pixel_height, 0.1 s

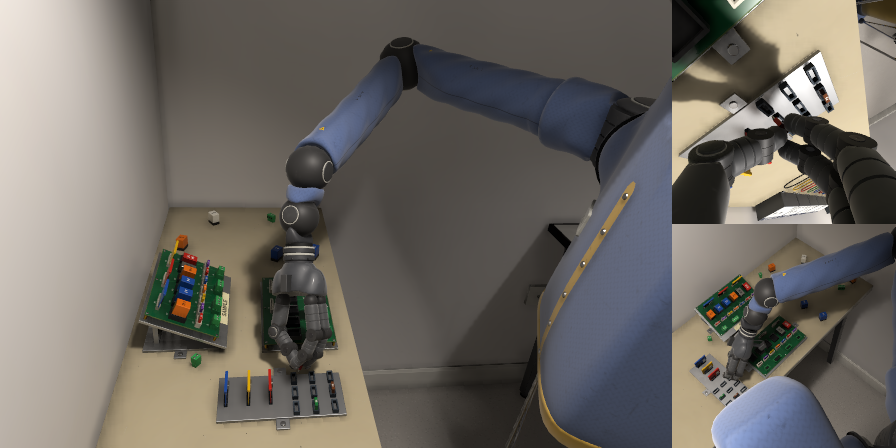R -21 683 742, 6 82 -57, 84 -35 -42, 0, tips 0 -8 175, 15 9 178, -15 4 176. Base. Camera 748, 3 47 88, 100 -7 0

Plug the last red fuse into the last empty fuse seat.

R305333072501500498500t500509496i500489496m500497498 B500500500
